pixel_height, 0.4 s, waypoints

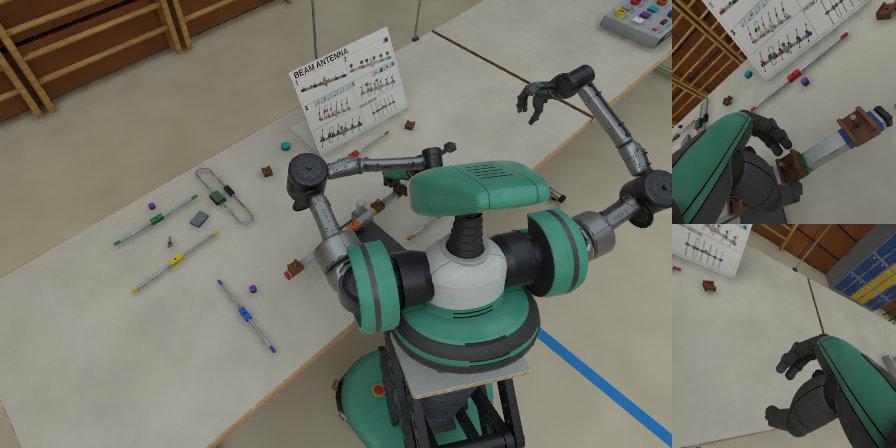R 556 917 1064, 0 100 0, -21 0 98, 41, tips 15 19 124, 23 75 125, 6 74 125, -10 40 66, -22 39 59. L 175 1047 894, 0 100 -1, 67 -1 -74, 40, tips 15 -19 124, 24 -74 125, 6 -74 125, -10 -40 64, -21 -39 59. Base. Camera 1157, -1 81 59, 100 2 0

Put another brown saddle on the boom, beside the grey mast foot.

R526113240500500500499t500500500m500499500r500500500l501500499 L399183125500500500504t500503500i500497500m500497500r500500502l500500500 B500500500
